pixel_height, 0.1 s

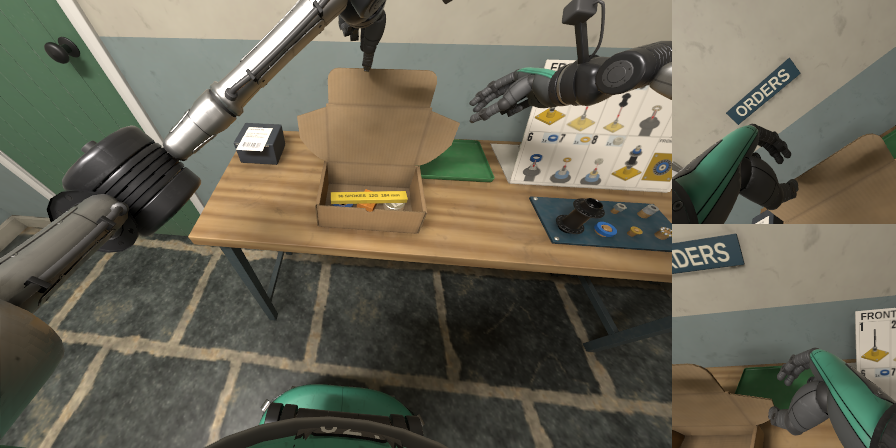R 290 269 506, -62 74 26, 37 -1 93, 38, tips 15 20 125, 24 73 125, 7 73 126, -10 41 66, -21 39 60. L 58 176 537, 5 91 41, -9 41 -91, 31, tips 15 -24 124, 23 -70 125, 6 -70 125, -10 -40 66, -21 -39 60. Base. Head 5 45. Camera 506, -1 79 62, 100 1 0

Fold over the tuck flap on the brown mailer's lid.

R477109238500500500501t500500500i500500500m500499500l500500500 L366069304501500500493t500497500i500504500m500505500r500500499l499500500 B500500500 E500500
